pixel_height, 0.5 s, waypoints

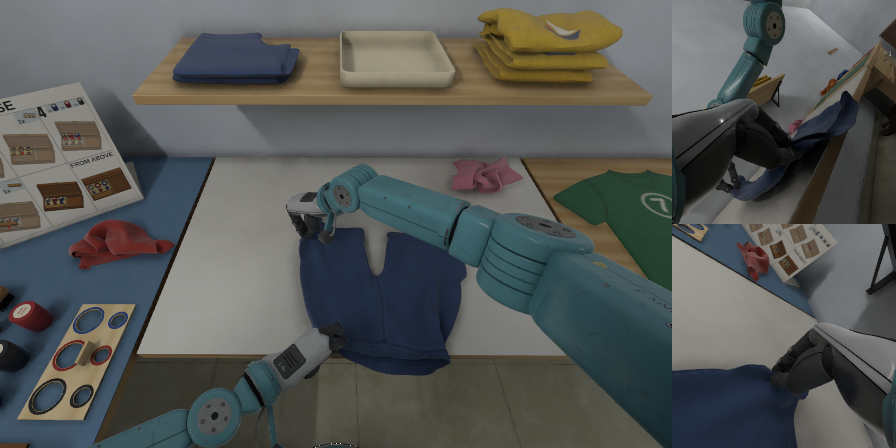R -72 552 445, -6 100 4, -82 -7 57, 0, tips 14 36 124, 20 49 125, 5 50 125. L 5 558 199, 51 71 48, -57 70 -43, 0, tips 15 -36 125, 21 -50 125, 5 -48 126. Base. Head 0 50. Camera 606, 0 76 65, 100 0 0

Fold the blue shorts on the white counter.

R308228063500500500500t503521492i500487494m500494497 L340340051500500507500t503474489i498518492m500508495 E500499
